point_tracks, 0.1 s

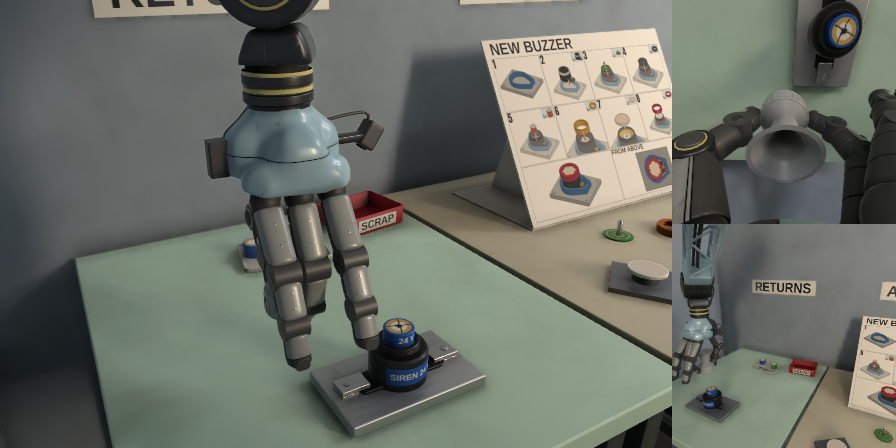R -46 59 534, 1 92 40, 44 35 -83, 46, tips 0 -36 175, 30 99 175, 0 33 177, -30 95 176. Camera 374, -2 -92 -39
0: (281.2, 165.5, 0.487)
1: (275.6, 270.2, 0.561)
2: (301.0, 300.2, 0.507)
3: (0.000, -0.036, 0.175)
4: (0.030, 0.099, 0.175)
5: (0.000, 0.033, 0.177)
6: (-0.030, 0.095, 0.176)

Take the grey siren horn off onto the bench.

0: (225.3, 173.6, 0.494)
1: (233.7, 278.0, 0.564)
2: (239.7, 303.3, 0.519)
3: (0.000, -0.007, 0.165)
5: (0.000, -0.010, 0.160)
